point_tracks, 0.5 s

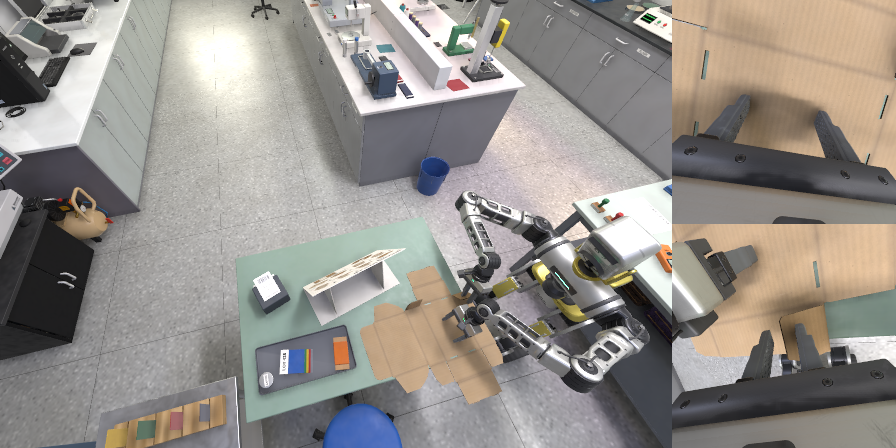R 551 309 1201, -15 81 57, -28 -59 76, 28. L 473 433 1176, -36 61 71, -30 -79 53, 80. Base. Camera 1241, -1 -55 -83
0: (478.4, 276.4, 1.133)
1: (469.6, 301.0, 1.183)
2: (462.4, 292.1, 1.220)
10: (470.1, 317.2, 1.091)
11: (443.8, 316.6, 1.202)
12: (456.3, 340.5, 1.149)
base: (0.000, 0.000, 0.000)

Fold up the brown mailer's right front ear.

0: (475.6, 282.8, 1.161)
1: (469.1, 308.4, 1.200)
2: (461.9, 300.1, 1.239)
10: (468.6, 317.7, 1.100)
11: (443.0, 317.1, 1.212)
12: (455.4, 340.9, 1.158)
